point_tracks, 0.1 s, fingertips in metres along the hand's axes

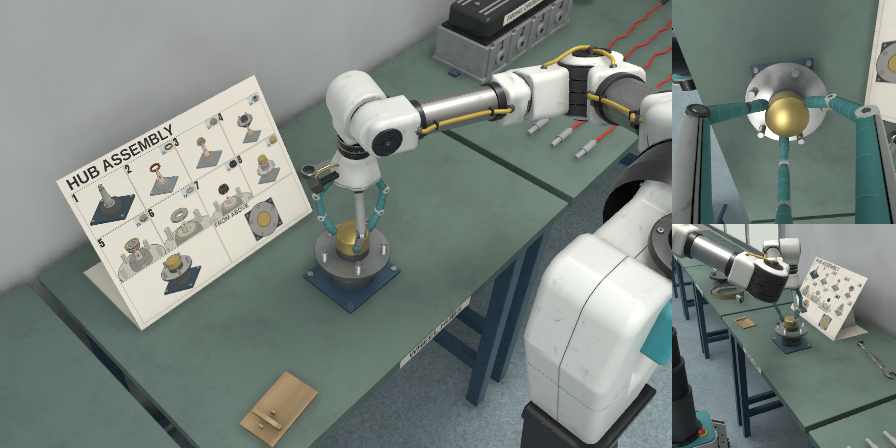R 31 21 1271, 0 69 72, -15 -71 68, 56, tips 0 -30 198, 32 19 199, -31 18 200. Base. Camera 1043, 0 -70 -72
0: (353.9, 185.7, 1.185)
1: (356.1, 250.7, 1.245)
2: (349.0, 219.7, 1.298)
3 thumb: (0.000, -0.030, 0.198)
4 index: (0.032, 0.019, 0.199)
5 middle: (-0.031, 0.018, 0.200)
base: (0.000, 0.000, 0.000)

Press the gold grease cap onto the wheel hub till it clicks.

0: (353.9, 184.8, 1.184)
1: (356.4, 250.3, 1.243)
2: (349.1, 218.9, 1.297)
3 thumb: (0.000, -0.031, 0.198)
5 middle: (-0.032, 0.018, 0.199)
